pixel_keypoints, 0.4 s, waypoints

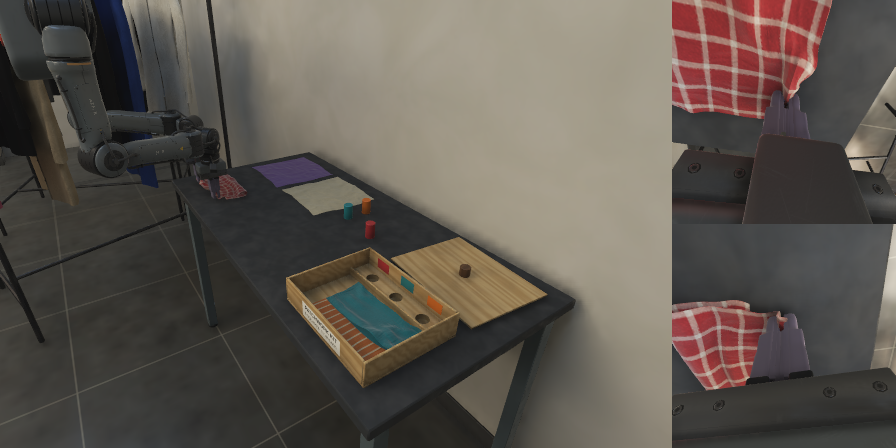R -436 -108 1482, 0 87 49, -84 27 -48, 3. L -535 -179 1611, 0 88 48, -83 26 -48, 2. Base. Camera 1402, 1 -88 -48

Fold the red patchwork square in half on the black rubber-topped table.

R371409498384454502369459493 L356389497354435493368430502 B500500500
